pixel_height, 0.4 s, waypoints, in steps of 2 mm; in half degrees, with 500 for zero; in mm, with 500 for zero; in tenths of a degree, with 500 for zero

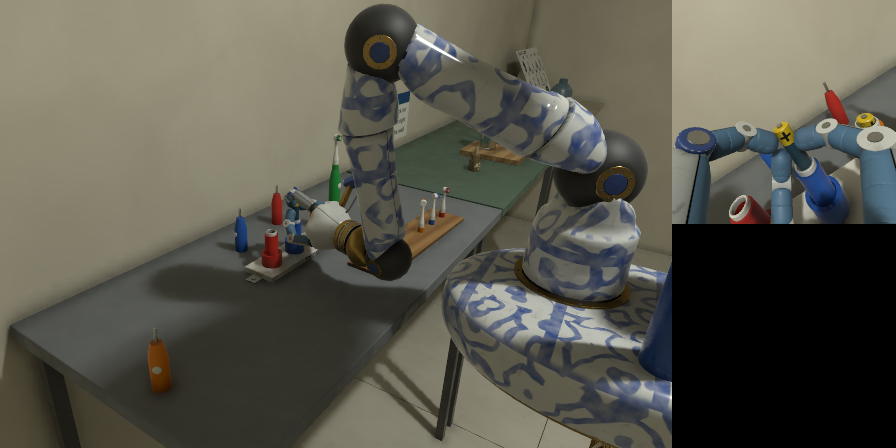R -72 368 886, -68 -2 74, 36 87 35, 12, tips 0 -14 132, 16 9 133, -10 3 132. Base. Camera 1274, 1 41 91, 100 -4 0

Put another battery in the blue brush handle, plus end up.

R291210448500500500499t500500500i500500499m500500500 B500500500
